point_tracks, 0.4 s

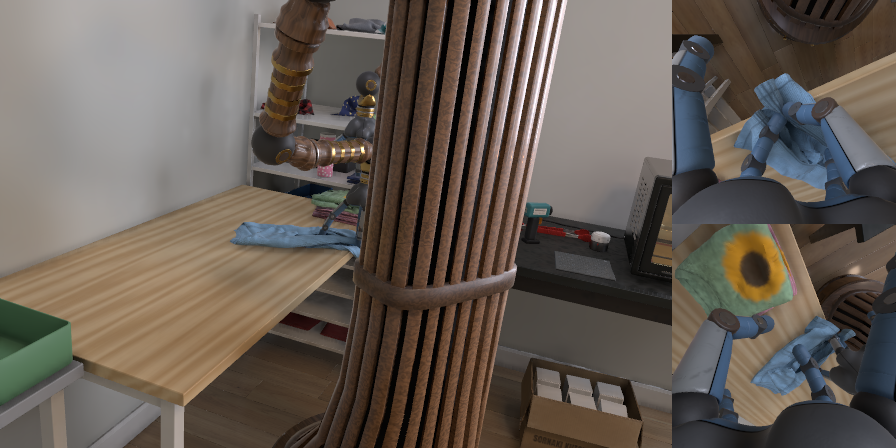R 79 -186 1979, -9 94 32, -9 31 -95, 43, tips 0 -31 179, 144 0 159, 0 32 179, -146 0 157. L 71 48 1827, -17 96 21, 0 22 -98, 0, tips 0 11 177, 115 0 177, 0 -8 176, -115 0 177. Base. Camera 1427, 9 -94 -32
0: (362.1, 132.8, 1.941)
1: (358.8, 166.0, 2.009)
2: (357.7, 170.1, 1.949)
3: (0.000, -0.031, 0.179)
4: (0.144, 0.000, 0.159)
5: (0.000, 0.032, 0.179)
6: (-0.146, 0.000, 0.157)
10: (364.7, 201.1, 1.801)
11: (358.0, 239.1, 1.817)
12: (357.7, 237.6, 1.837)
13: (0.000, 0.011, 0.177)
14: (0.115, 0.000, 0.177)
15: (0.000, -0.008, 0.176)
16: (-0.115, 0.000, 0.177)
base: (0.000, 0.000, 0.000)

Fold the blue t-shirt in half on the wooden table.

0: (362.0, 132.8, 1.941)
1: (358.8, 166.0, 2.009)
2: (357.7, 170.1, 1.949)
4: (0.146, 0.000, 0.157)
10: (364.4, 199.7, 1.801)
11: (357.8, 237.8, 1.817)
12: (357.5, 236.2, 1.837)
13: (0.000, -0.009, 0.164)
14: (0.116, 0.000, 0.177)
15: (0.000, 0.020, 0.155)
16: (-0.116, 0.000, 0.177)
